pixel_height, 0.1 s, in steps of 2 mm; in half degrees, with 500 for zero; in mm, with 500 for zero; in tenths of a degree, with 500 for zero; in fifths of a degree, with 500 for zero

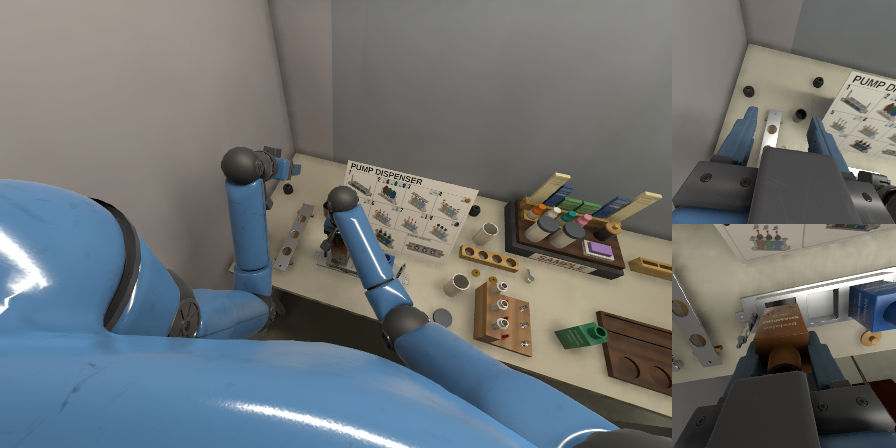R 18 731 381, 1 100 1, 95 -1 -31, 53. L -141 531 514, 19 71 68, 96 0 -27, 61. Base. Head 18 58. Camera 1688, 0 85 52, 100 0 0

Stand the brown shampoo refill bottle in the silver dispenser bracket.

R340243473500500501492 L285166579 B500500500
